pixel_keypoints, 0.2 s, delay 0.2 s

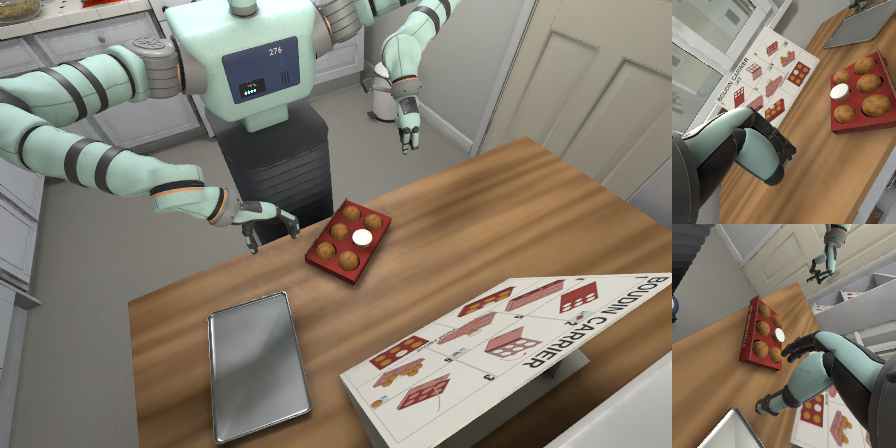R -123 32 607, 18 74 65, 89 -41 22, 67, tips 12 0 105, 18 78 105, 3 79 105. L 162 -170 718, 12 70 70, -16 -69 71, 0, tips 17 -37 68, 15 -39 104, 6 -36 62. Base. Camera 629, -5 -62 -78

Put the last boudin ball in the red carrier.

R399451473402541476444512478t500500500i500500500m500500500 L571313500t500500500i500499501m500500501 B500500500
